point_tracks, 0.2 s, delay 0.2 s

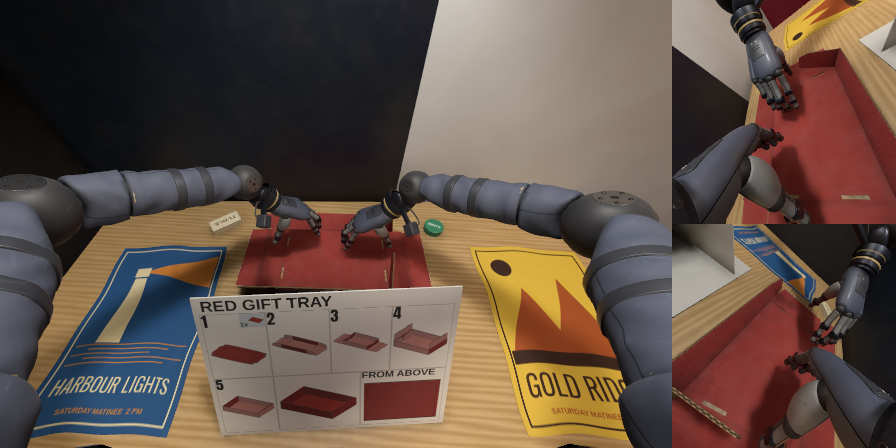R 87 59 739, 7 66 75, -100 1 9, 96, tips 15 -12 123, 22 106 124, 4 107 125, -13 107 122, -28 104 102. L -107 33 734, -7 68 73, -93 21 -29, 96, tips 15 12 123, 21 -106 124, 4 -106 126, -13 -107 122, -28 -104 102. Base. Head 0 49. Camera 1443, 0 -66 -75
0: (367.1, 214.8, 0.649)
1: (387.6, 244.1, 0.734)
2: (345.5, 244.3, 0.744)
3: (0.015, -0.012, 0.123)
4: (0.022, 0.106, 0.124)
5: (0.004, 0.107, 0.125)
6: (-0.013, 0.107, 0.122)
7: (-0.028, 0.104, 0.102)
10: (294.6, 202.7, 0.647)
11: (275.1, 239.6, 0.717)
12: (316.2, 230.2, 0.751)
13: (0.015, 0.012, 0.123)
14: (0.021, -0.106, 0.124)
15: (0.004, -0.106, 0.126)
16: (-0.013, -0.107, 0.122)
17: (-0.028, -0.104, 0.102)
base: (0.000, 0.000, 0.000)
head: (-0.001, 0.852)

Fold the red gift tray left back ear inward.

0: (351.7, 216.2, 0.655)
1: (372.4, 245.9, 0.740)
2: (331.0, 244.8, 0.749)
10: (278.0, 190.5, 0.656)
11: (260.5, 232.5, 0.712)
12: (298.3, 217.6, 0.767)
15: (0.004, -0.106, 0.125)
head: (-0.001, 0.855)
